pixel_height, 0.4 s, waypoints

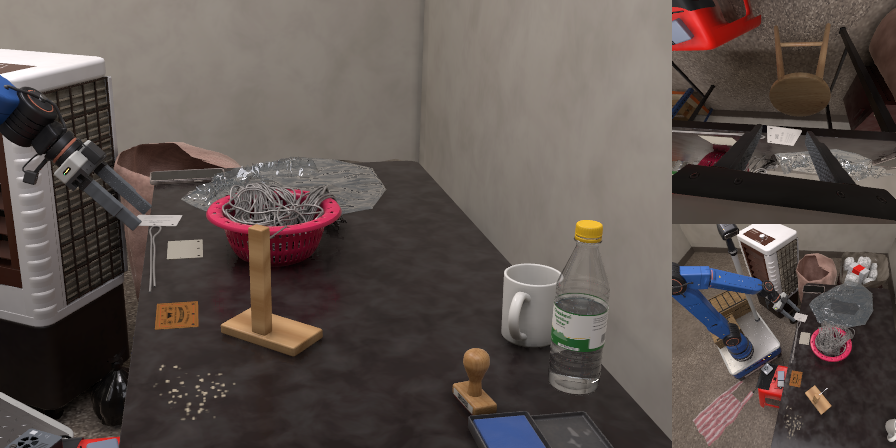R -383 552 1593, 71 70 0, 1 -1 100, 80. Camera 564, 0 34 94, 100 0 0

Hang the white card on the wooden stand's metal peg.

R137216007500498500500
